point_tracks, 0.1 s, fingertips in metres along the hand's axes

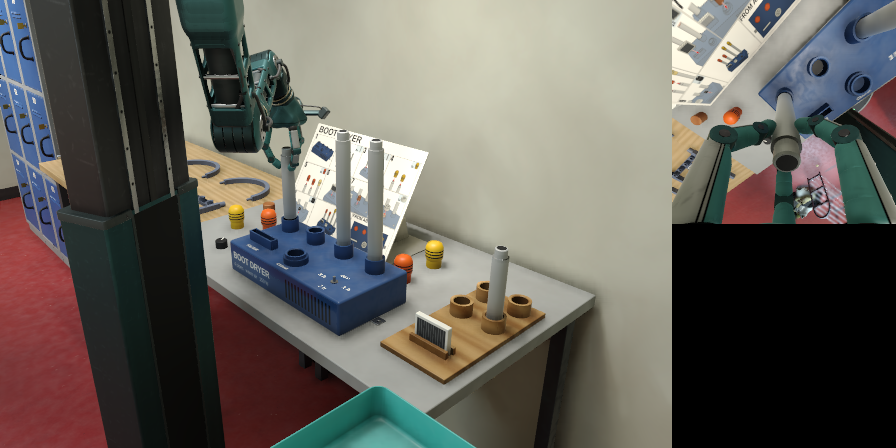R -116 -147 1421, 1 92 39, -53 34 -78, 24, tips 0 -19 151, 20 11 151, -17 10 152. Base. Camera 676, -1 -92 -39
0: (284.0, 111.9, 1.374)
1: (291.8, 159.3, 1.438)
2: (280.8, 164.1, 1.404)
3 thumb: (0.000, -0.019, 0.151)
4 index: (0.020, 0.011, 0.151)
5 middle: (-0.017, 0.010, 0.152)
base: (0.000, 0.000, 0.000)

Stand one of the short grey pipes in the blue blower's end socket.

0: (283.9, 116.5, 1.379)
1: (292.6, 163.4, 1.445)
2: (280.5, 168.9, 1.406)
3 thumb: (0.000, 0.016, 0.128)
4 index: (-0.023, -0.012, 0.114)
5 middle: (0.025, -0.014, 0.113)
